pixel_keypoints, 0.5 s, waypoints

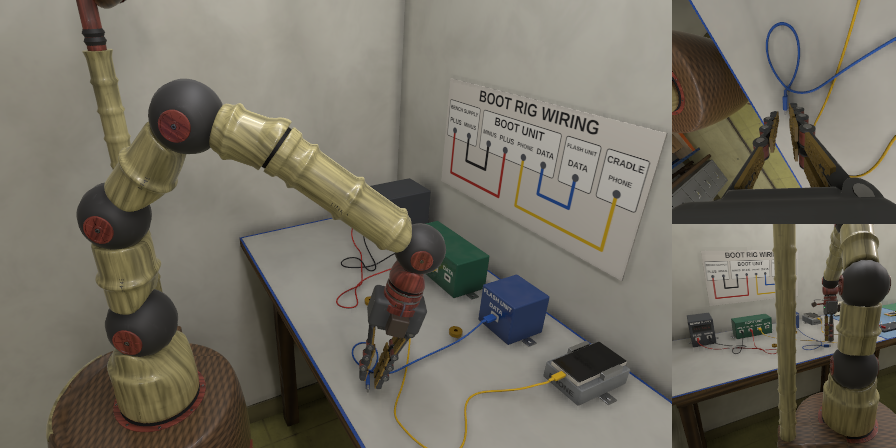R 69 279 898, -24 86 45, 97 23 9, 17. Base. Camera 1529, -2 -89 -45

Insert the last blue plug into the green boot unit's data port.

R566654525530716520546725523 B500500500
